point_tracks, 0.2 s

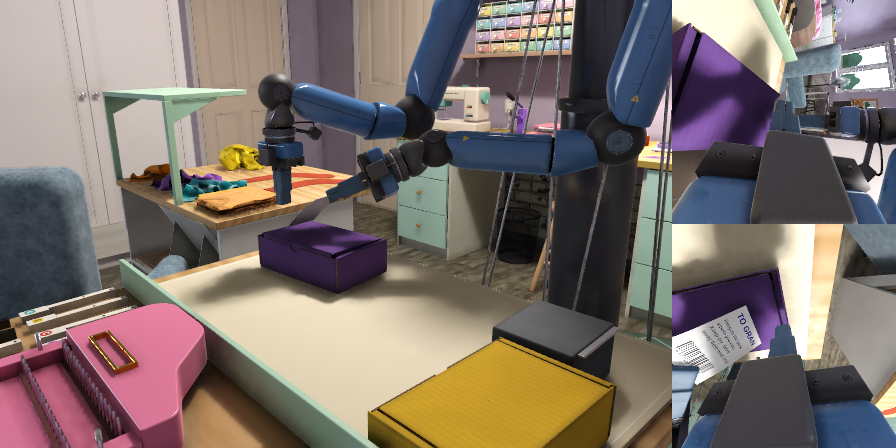R -113 -55 1162, 3 96 29, -72 -18 67, 0. L -6 -58 1071, -91 41 0, -41 -90 13, 0. Base. Camera 423, -3 -96 -29
0: (279.1, 141.7, 1.127)
1: (285.6, 198.1, 1.155)
2: (279.6, 196.8, 1.169)
10: (387.1, 168.9, 1.071)
11: (330.1, 189.3, 1.072)
12: (334.2, 198.4, 1.069)
base: (0.000, 0.000, 0.000)

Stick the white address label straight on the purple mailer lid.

0: (279.1, 141.7, 1.127)
1: (285.7, 198.1, 1.155)
2: (279.5, 196.7, 1.168)
10: (390.3, 177.9, 1.075)
11: (333.4, 197.9, 1.075)
12: (337.5, 206.9, 1.072)
